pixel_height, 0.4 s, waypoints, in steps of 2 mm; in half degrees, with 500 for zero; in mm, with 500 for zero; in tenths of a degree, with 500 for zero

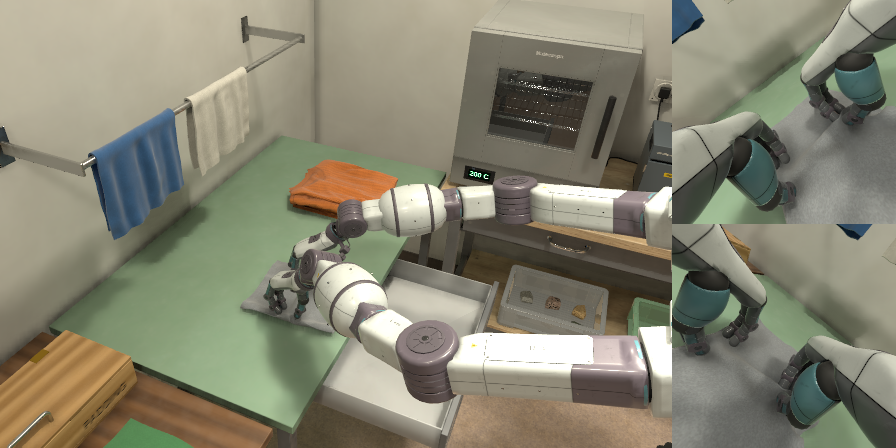R -64 1114 1314, -2 100 0, -98 -2 19, 5, tips 24 52 147, 30 75 151, 6 79 152. L -115 1112 1176, -1 100 1, 85 2 -52, 31, tips 21 -31 153, 30 -83 155, 6 -83 154. Base. Camera 1938, 1 57 82, 100 -1 0

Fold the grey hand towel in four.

R308277411500500500495t501513496i500488497m501491499 L288309411500500500487t500493500i500509500m500506500 B500500500
